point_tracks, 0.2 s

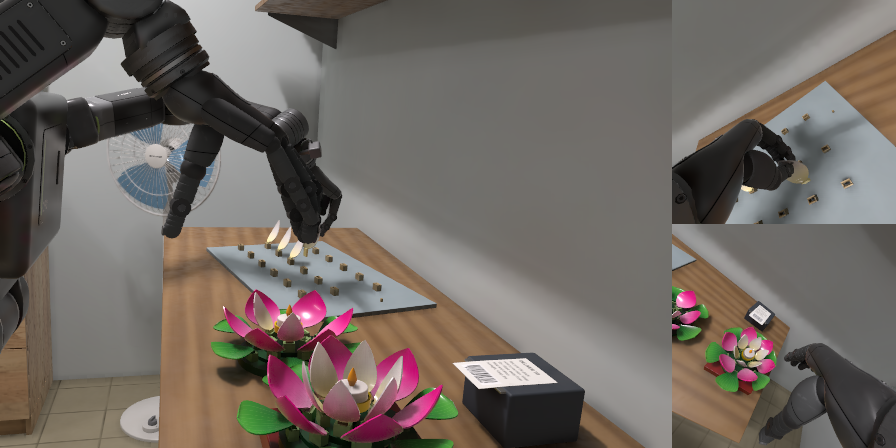R -88 1 563, -6 98 20, 97 1 26, 96, tips 15 -12 123, 21 106 124, 4 106 125, -13 107 122, -28 104 102. L -38 11 1318, -17 97 14, -85 -8 -52, 0, tips 15 -40 124, 24 -51 125, 6 -51 125, -10 -42 56, -22 -42 50. Base. Camera 425, 6 -98 -21
0: (242.7, 90.4, 0.539)
1: (172.5, 223.9, 0.548)
2: (300.5, 225.1, 0.578)
3: (0.015, -0.012, 0.123)
4: (0.021, 0.106, 0.124)
5: (0.004, 0.106, 0.125)
6: (-0.013, 0.107, 0.122)
7: (-0.028, 0.104, 0.102)
10: (327.0, 172.8, 1.301)
11: (313.2, 227.8, 1.313)
12: (321.4, 228.5, 1.323)
13: (0.015, -0.040, 0.124)
14: (0.024, -0.051, 0.125)
15: (0.006, -0.051, 0.125)
16: (-0.010, -0.042, 0.056)
17: (-0.022, -0.042, 0.050)
base: (0.000, 0.000, 0.000)

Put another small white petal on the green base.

0: (242.8, 91.3, 0.538)
1: (172.4, 224.7, 0.548)
2: (300.4, 226.0, 0.578)
10: (328.7, 174.5, 1.233)
11: (314.2, 232.6, 1.245)
12: (322.7, 233.2, 1.256)
13: (0.017, -0.054, 0.119)
14: (0.022, -0.045, 0.122)
15: (0.006, -0.045, 0.121)
16: (-0.011, -0.042, 0.056)
17: (-0.021, -0.042, 0.050)
